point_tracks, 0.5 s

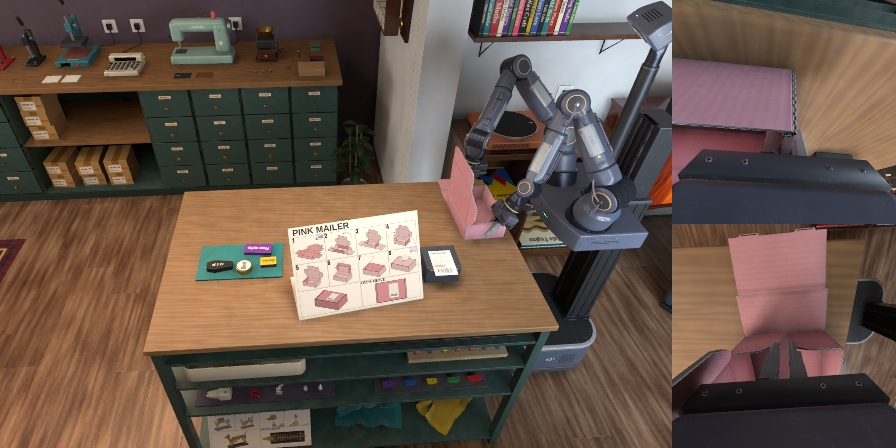R 536 -153 1968, -2 75 66, 99 -8 11, 12. L 572 29 1823, -51 69 51, 13 65 -75, 10. Base. Camera 1249, 1 -75 -66
0: (472.1, 161.0, 1.889)
1: (462.4, 185.9, 1.966)
2: (469.9, 185.4, 1.969)
10: (508.1, 208.2, 1.761)
11: (487.6, 233.3, 1.812)
12: (484.7, 228.0, 1.834)
base: (0.000, 0.000, 0.000)

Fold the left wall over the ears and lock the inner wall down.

0: (471.6, 162.9, 1.896)
1: (461.8, 187.7, 1.973)
2: (470.1, 187.1, 1.977)
10: (506.6, 211.9, 1.775)
11: (486.3, 236.5, 1.826)
12: (483.6, 231.6, 1.847)
